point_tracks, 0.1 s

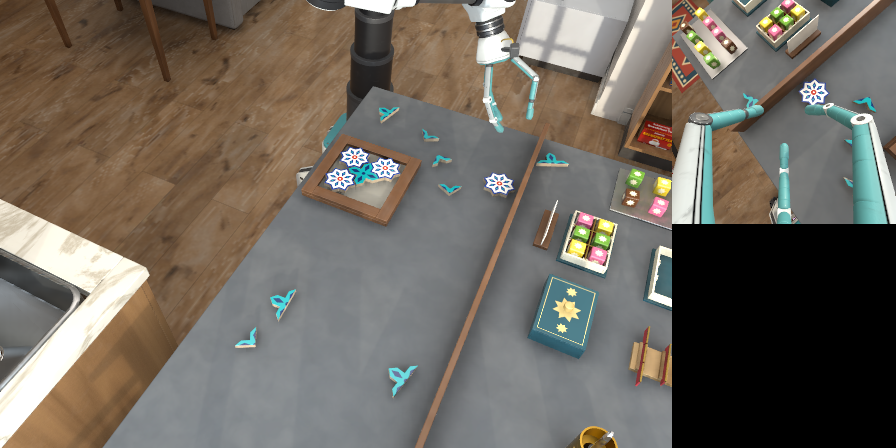R 406 -244 1294, 32 85 41, -92 18 35, 73, tips 0 -42 199, 37 21 200, -37 22 200. Base. Camera 967, 0 -63 -78
0: (498.0, 69.0, 1.245)
1: (529.1, 113.6, 1.278)
2: (488.3, 123.4, 1.311)
3: (0.000, -0.042, 0.199)
4: (0.037, 0.021, 0.200)
5: (-0.037, 0.022, 0.200)
base: (0.000, 0.000, 0.000)

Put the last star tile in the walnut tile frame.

0: (501.6, 91.8, 1.195)
1: (527.6, 139.5, 1.241)
2: (484.6, 144.9, 1.268)
3: (0.000, -0.043, 0.199)
4: (0.038, 0.022, 0.200)
